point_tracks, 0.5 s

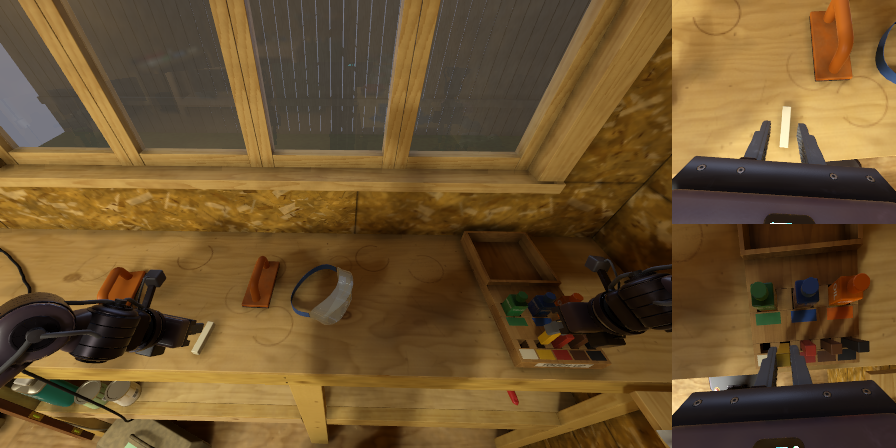R 464 220 552, 0 53 85, 100 1 -1, 16. L -324 225 579, 5 33 94, 98 15 -11, 34. Base. Head 0 43. Camera 1645, 0 -73 -68
0: (606.3, 314.7, 0.450)
1: (548.0, 328.0, 0.552)
2: (565.2, 328.3, 0.552)
10: (148.3, 327.6, 0.466)
11: (199.1, 327.5, 0.577)
12: (176.3, 322.8, 0.582)
base: (0.000, 0.000, 0.000)
head: (-0.001, 0.751)

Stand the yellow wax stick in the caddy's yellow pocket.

0: (606.2, 315.7, 0.451)
1: (548.6, 328.8, 0.553)
2: (564.5, 329.0, 0.553)
10: (149.0, 332.2, 0.470)
11: (199.3, 333.1, 0.578)
12: (176.7, 328.5, 0.585)
